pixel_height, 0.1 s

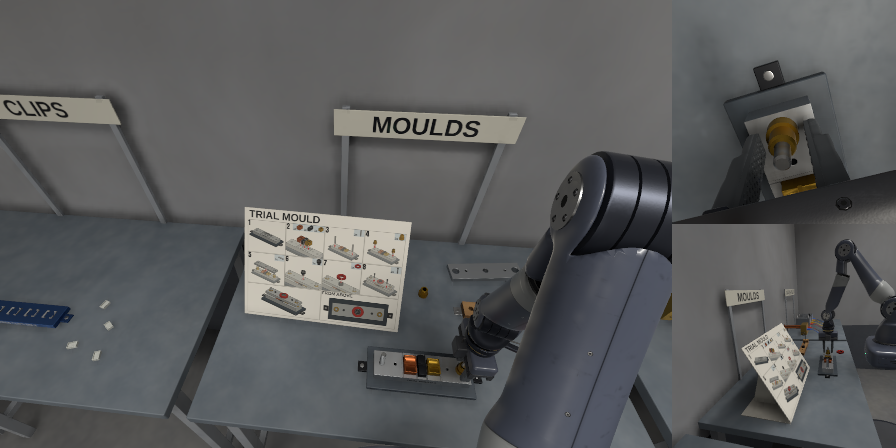R 291 737 297, 0 100 0, -10 0 -99, 35. Base. Camera 796, 0 69 72, 100 0 0

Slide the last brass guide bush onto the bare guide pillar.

R464364070 B500500500
